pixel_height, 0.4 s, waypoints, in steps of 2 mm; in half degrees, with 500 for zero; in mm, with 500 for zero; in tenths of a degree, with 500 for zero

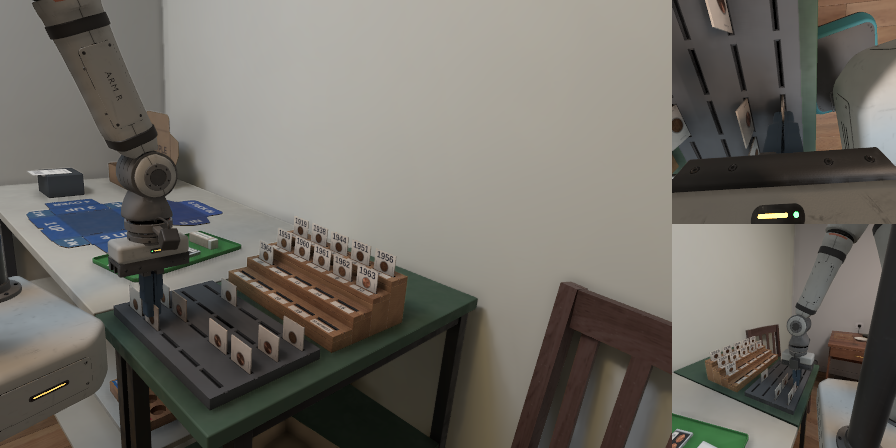R -275 368 691, 0 100 -1, -71 0 -70, 1. Base. Camera 1238, 2 28 96, 100 -8 0

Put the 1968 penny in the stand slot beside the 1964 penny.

R151301440500500500503 B500500501
